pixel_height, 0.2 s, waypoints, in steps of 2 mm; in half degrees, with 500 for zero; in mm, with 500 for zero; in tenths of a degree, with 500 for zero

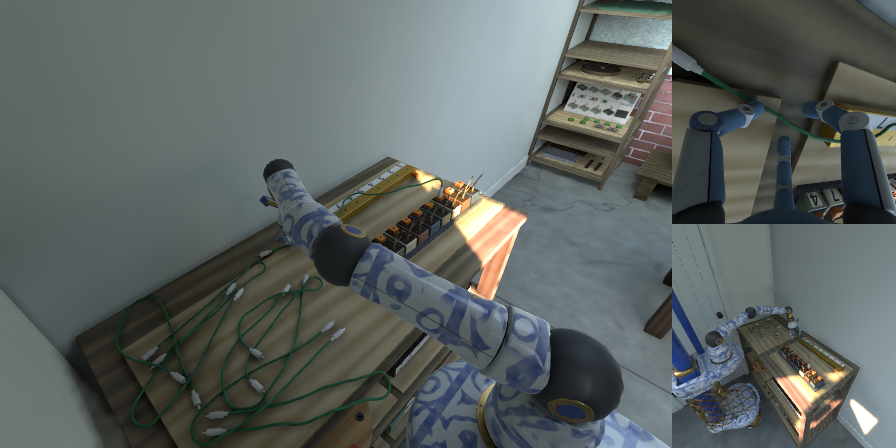R -117 661 772, 9 96 28, 84 -22 49, 50, tips 0 -35 147, 28 16 147, -28 16 147. Base. Camera 1537, -2 63 78, 100 3 0

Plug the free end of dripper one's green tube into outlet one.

R306238429497487494501t500498502i500500500m500500500 B500500500
